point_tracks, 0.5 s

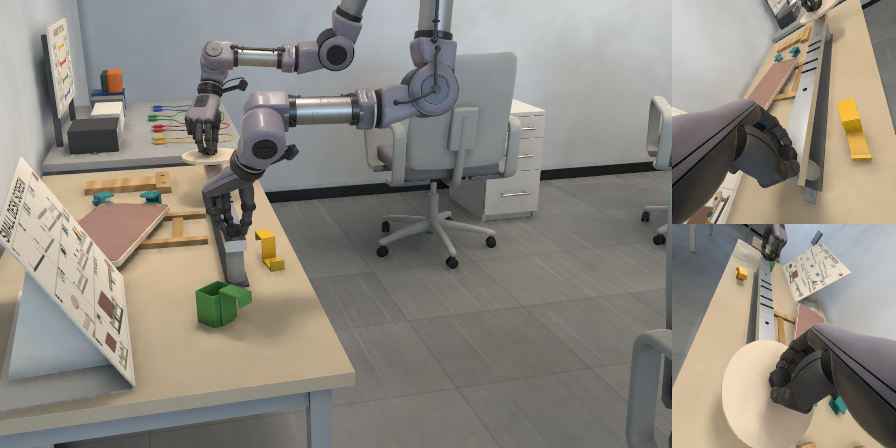R -324 -197 1863, 3 94 34, -24 34 -91, 24, tips 14 27 124, 22 66 125, 5 66 125, -11 41 59, -27 38 54. L -194 5 1381, 1 94 35, 78 21 -60, 22, tips 18 -28 124, 22 -64 125, 5 -66 125, -11 -40 59, -27 -38 54. Base. Camera 1336, -1 -94 -34
0: (205.6, 101.0, 1.822)
1: (213.4, 145.1, 1.883)
2: (206.6, 149.3, 1.843)
3: (0.014, 0.027, 0.124)
4: (0.022, 0.066, 0.125)
5: (0.005, 0.066, 0.125)
6: (-0.011, 0.041, 0.059)
7: (-0.027, 0.038, 0.054)
10: (229.9, 165.4, 1.339)
11: (241.6, 227.9, 1.368)
12: (226.4, 223.3, 1.393)
13: (0.018, -0.028, 0.124)
14: (0.022, -0.064, 0.125)
15: (0.005, -0.066, 0.125)
16: (-0.011, -0.040, 0.059)
17: (-0.027, -0.038, 0.054)
base: (0.000, 0.000, 0.000)

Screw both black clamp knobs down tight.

0: (206.1, 100.3, 1.825)
1: (214.6, 145.7, 1.873)
2: (204.5, 147.5, 1.855)
3: (0.019, 0.053, 0.114)
4: (0.021, 0.050, 0.120)
5: (0.005, 0.054, 0.120)
6: (-0.012, 0.042, 0.056)
7: (-0.027, 0.039, 0.052)
10: (230.1, 165.2, 1.340)
11: (238.4, 227.1, 1.372)
12: (230.0, 223.8, 1.390)
13: (0.016, -0.054, 0.114)
14: (0.021, -0.050, 0.121)
15: (0.005, -0.054, 0.120)
16: (-0.012, -0.042, 0.056)
17: (-0.027, -0.039, 0.052)
